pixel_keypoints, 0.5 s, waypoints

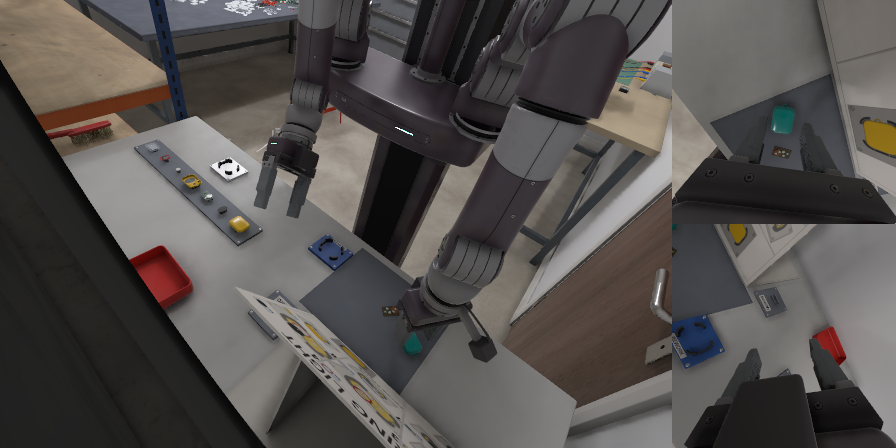R -111 -33 622, -27 96 -3, -63 -20 -75, 70. L 138 192 571, -14 68 72, -96 10 -27, 46. Base. Camera 1414, 14 -68 -72

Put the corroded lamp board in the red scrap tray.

R437360490440457513396439548 L577564591540620584573617572 B500500500
